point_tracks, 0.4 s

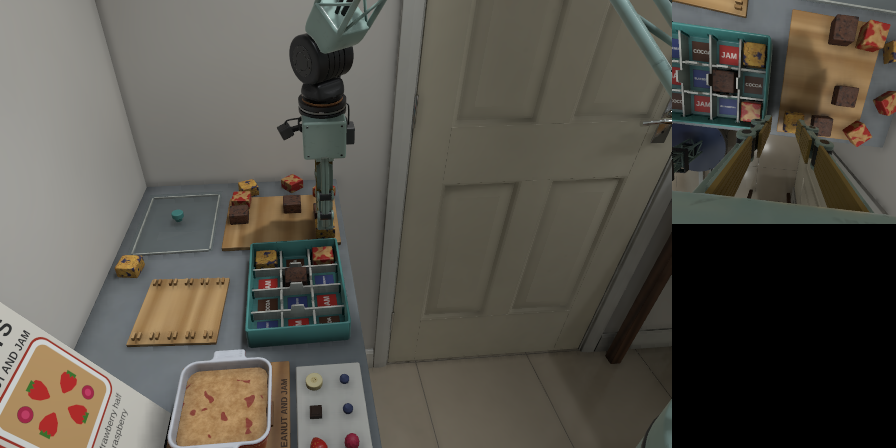R -26 -28 1027, 0 79 62, -9 -61 79, 49. Camera 677, 0 -81 -59
0: (322.5, 162.8, 0.953)
1: (324.4, 219.8, 1.000)
2: (322.3, 201.1, 1.054)

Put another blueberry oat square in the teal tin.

0: (322.6, 157.8, 0.976)
1: (324.5, 214.1, 1.021)
2: (322.3, 196.7, 1.076)
